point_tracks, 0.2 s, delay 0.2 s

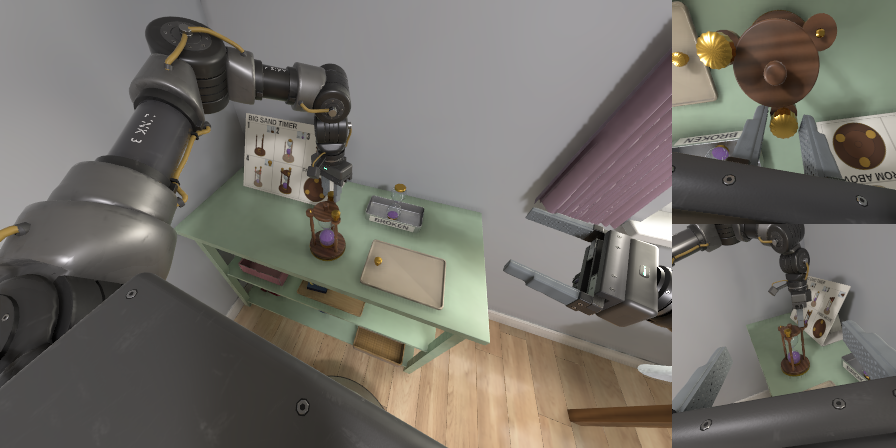R 285 25 334, -76 -44 48, 64 -63 44, 110. L -13 -89 673, 0 66 75, -74 -51 44, 32. Camera 1451, 0 -66 -75
0: (640.6, 285.8, 0.276)
1: (514.0, 271.0, 0.305)
2: (537.4, 212.9, 0.362)
10: (330.2, 158.5, 0.583)
11: (324.5, 189.6, 0.685)
12: (337.2, 197.4, 0.662)

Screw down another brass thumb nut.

0: (640.9, 286.2, 0.276)
1: (514.2, 271.3, 0.305)
2: (537.5, 213.1, 0.362)
10: (330.1, 158.5, 0.582)
11: (322.3, 192.2, 0.676)
12: (339.2, 194.6, 0.669)
